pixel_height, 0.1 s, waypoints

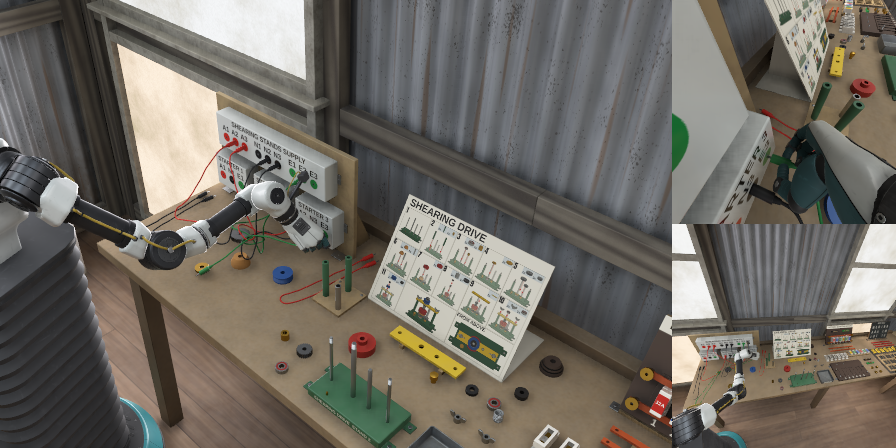R -52 1196 1548, 18 83 53, 72 26 -65, 0, tips 18 36 106, 18 58 108, 7 45 63, -10 43 57, -22 42 51. Base. Camera 1271, 0 59 81, 100 0 0

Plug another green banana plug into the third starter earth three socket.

R318238076499501501499t504525483i506477482m500499500r500501499l500500499 B500500500
